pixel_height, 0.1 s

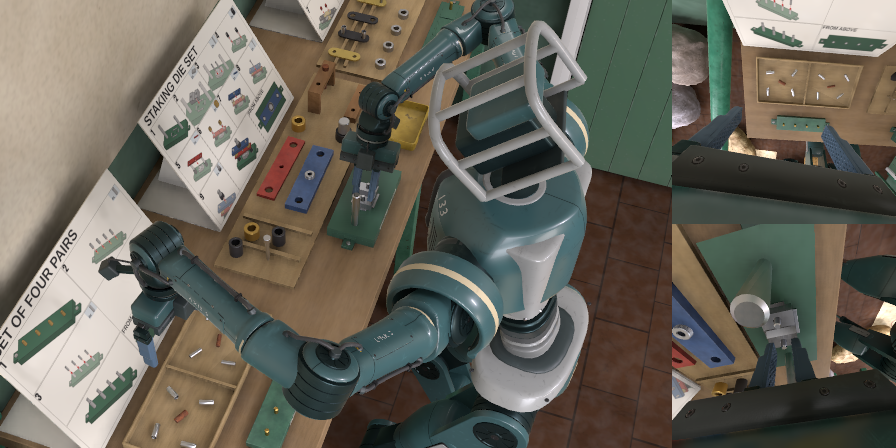R 91 1547 1354, -10 95 -30, 95 1 -31, 22. L -226 1326 869, 0 100 0, 46 0 89, 110. Base. Camera 1608, 2 77 63, 100 -2 0

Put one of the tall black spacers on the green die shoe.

B500500500
